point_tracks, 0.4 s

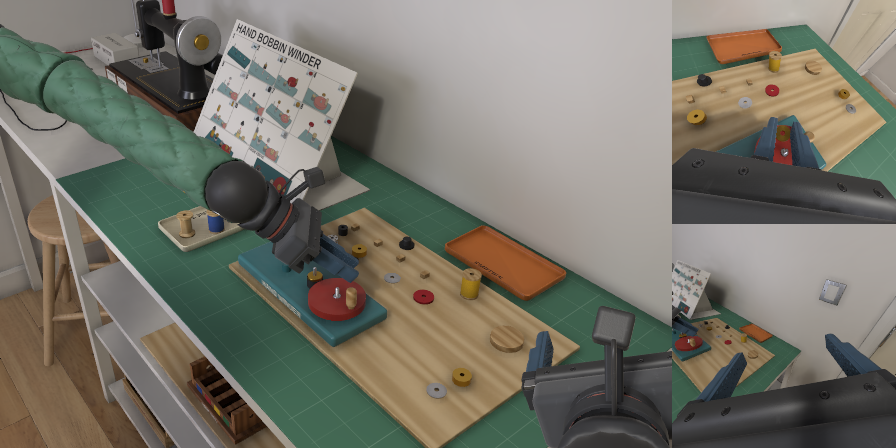R 247 101 609, 34 -36 87, 87 -22 -44, 110. L 20 67 1045, 77 54 33, -2 54 -84, 20. Camera 716, 1 -84 -54
0: (613.4, 418.4, 0.505)
1: (539.0, 346.6, 0.638)
2: (692.6, 324.8, 0.581)
10: (285.1, 224.5, 1.005)
11: (347.9, 274.6, 1.028)
12: (347.9, 259.1, 1.062)

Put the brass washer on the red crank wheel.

0: (613.5, 418.3, 0.506)
1: (539.3, 346.8, 0.638)
2: (692.6, 324.9, 0.581)
10: (272.7, 233.5, 1.003)
11: (335.6, 282.6, 1.028)
12: (336.4, 270.6, 1.053)
